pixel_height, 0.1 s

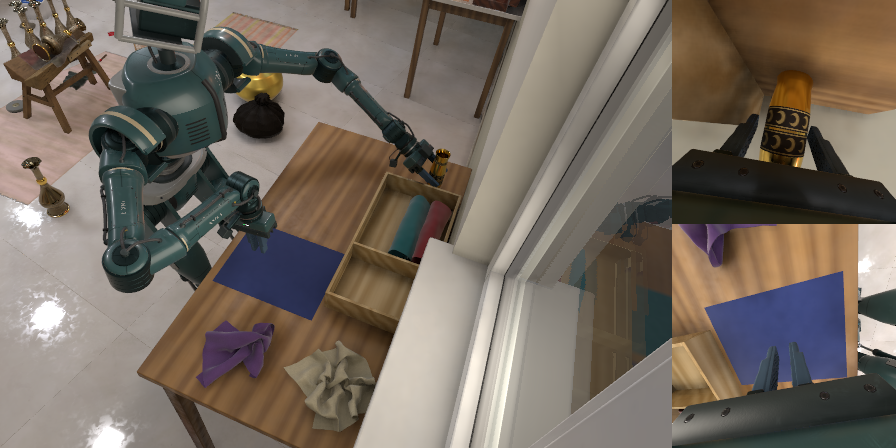R -140 983 755, 13 99 -6, -91 14 38, 16. L 402 1036 1110, 76 50 -42, 49 -1 87, 68. Base. Camera 1102, 5 76 65, 100 -6 0

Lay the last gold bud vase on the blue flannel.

L438176066500500500494 B500500500
